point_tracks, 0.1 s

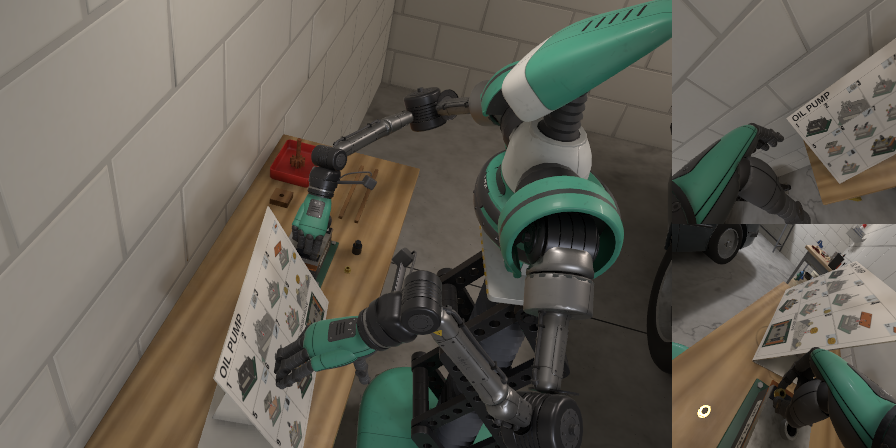R -47 66 1487, -10 73 67, -25 63 -73, 1, tips 14 35 124, 16 59 124, 7 44 68, -10 42 61, -21 40 55. L -17 216 943, -11 74 67, 99 14 0, 96, tips 15 12 123, 21 -106 124, 4 -106 125, -13 -107 122, -28 -104 102. Base. Camera 1132, 11 -74 -67
0: (319.0, 212.6, 1.407)
1: (315.7, 248.4, 1.495)
2: (313.2, 254.5, 1.479)
3: (0.014, 0.035, 0.124)
4: (0.016, 0.059, 0.124)
5: (0.007, 0.044, 0.068)
6: (-0.010, 0.042, 0.061)
7: (-0.021, 0.040, 0.055)
10: (332.2, 318.4, 0.862)
11: (363.0, 376.4, 0.943)
12: (284.3, 365.3, 0.942)
13: (0.015, 0.012, 0.123)
14: (0.021, -0.106, 0.124)
15: (0.004, -0.106, 0.125)
16: (-0.013, -0.107, 0.122)
17: (-0.028, -0.104, 0.102)
base: (0.000, 0.000, 0.000)

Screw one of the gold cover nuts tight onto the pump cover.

0: (318.8, 213.0, 1.408)
1: (317.3, 249.7, 1.494)
2: (311.4, 254.0, 1.482)
3: (0.016, 0.047, 0.121)
4: (0.017, 0.049, 0.121)
5: (0.007, 0.044, 0.067)
6: (-0.011, 0.041, 0.059)
7: (-0.021, 0.040, 0.053)
10: (332.3, 318.2, 0.863)
11: (363.0, 376.2, 0.943)
12: (284.4, 365.1, 0.942)
